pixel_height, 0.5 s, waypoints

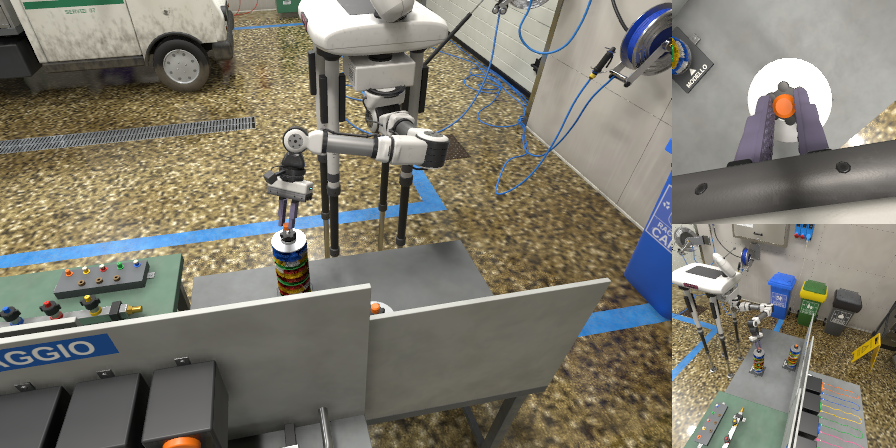R -148 723 862, -16 91 -39, -92 0 38, 19. Base. Camera 1079, -1 65 76, 100 2 0

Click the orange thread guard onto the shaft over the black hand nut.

R286226339500500500481 B500500500
